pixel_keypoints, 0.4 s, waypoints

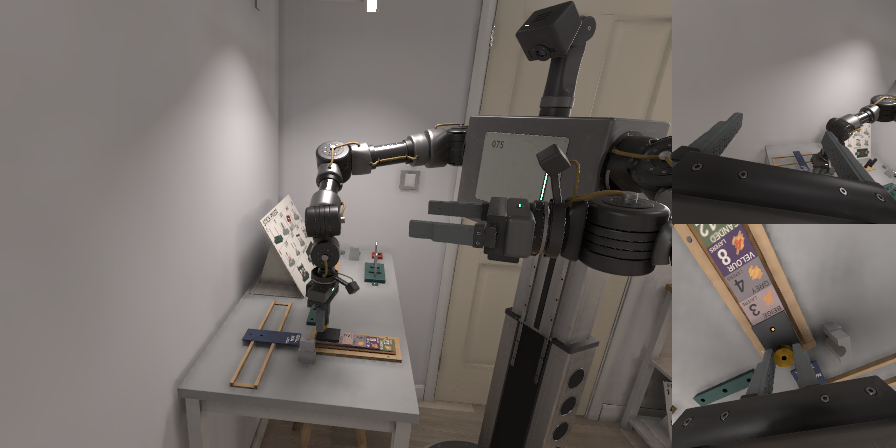R -36 267 940, -5 96 29, -33 26 -91, 25. L 126 -9 475, -91 -10 41, 42 -25 87, 110. Base. Camera 593, 5 -96 -29

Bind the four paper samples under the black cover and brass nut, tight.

R488589502489644497484654508 L691502501
